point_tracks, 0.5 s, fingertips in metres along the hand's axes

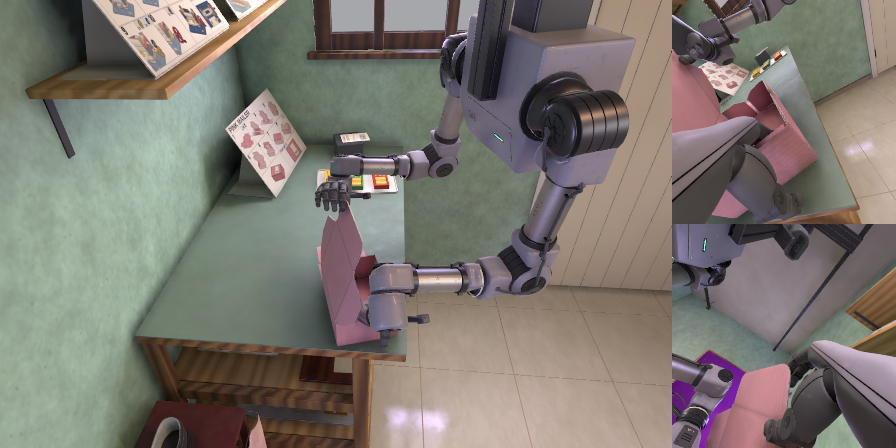R 10 -19 1083, -2 78 -62, -10 -62 -78, 52, tips 15 15 124, 24 81 125, 5 82 125, -14 83 122, -35 82 109. L 104 268 1059, 3 80 60, 18 58 -79, 43, tips 15 -17 124, 23 -76 125, 5 -76 125, -13 -77 122, -34 -77 109. Base. Camera 1653, -4 -81 -58
0: (339.8, 180.1, 1.158)
1: (340.5, 224.3, 1.111)
2: (337.7, 205.8, 1.055)
3 thumb: (0.015, 0.015, 0.124)
4 index: (0.024, 0.081, 0.125)
5 middle: (0.005, 0.082, 0.125)
6 ring: (-0.014, 0.083, 0.122)
7 little: (-0.035, 0.082, 0.109)
10: (379.5, 299.1, 0.988)
11: (381.4, 344.5, 1.034)
12: (374.7, 323.9, 1.085)
13 thumb: (0.015, -0.017, 0.124)
14 index: (0.023, -0.076, 0.125)
15 middle: (0.005, -0.076, 0.125)
16 ring: (-0.013, -0.077, 0.122)
17 little: (-0.034, -0.077, 0.109)
base: (0.000, 0.000, 0.000)

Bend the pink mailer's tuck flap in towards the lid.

0: (343.4, 181.5, 1.162)
1: (339.0, 224.9, 1.112)
2: (344.4, 206.1, 1.057)
3 thumb: (0.015, 0.012, 0.124)
5 middle: (0.005, 0.081, 0.125)
6 ring: (-0.014, 0.082, 0.122)
7 little: (-0.035, 0.081, 0.109)
10: (380.3, 303.0, 0.994)
11: (382.8, 348.7, 1.037)
12: (376.1, 329.2, 1.087)
14 index: (0.022, -0.069, 0.125)
15 middle: (0.005, -0.078, 0.127)
16 ring: (-0.014, -0.076, 0.122)
